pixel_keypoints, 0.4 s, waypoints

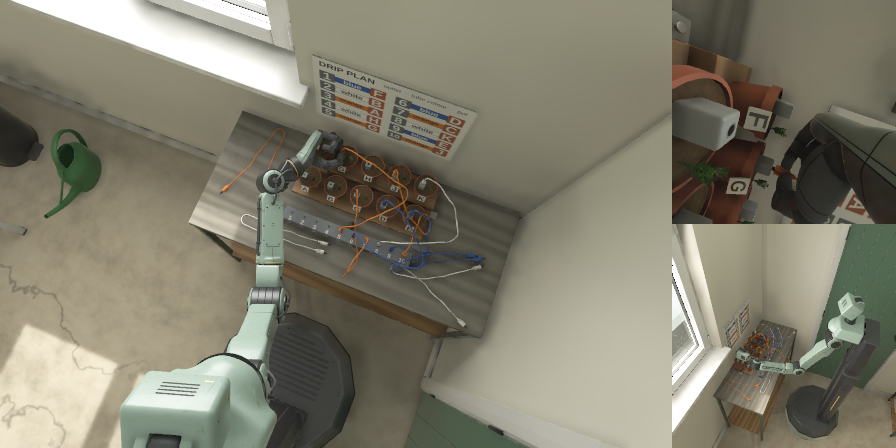R 28 -222 1473, 95 6 31, 1 -99 17, 0, tips 21 43 128, 25 67 131, 8 54 76, -13 51 67. Base. Camera 1519, 0 -24 -97

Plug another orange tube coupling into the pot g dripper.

R471388510508399509508390509t504523486i505477483m500500500r500500500
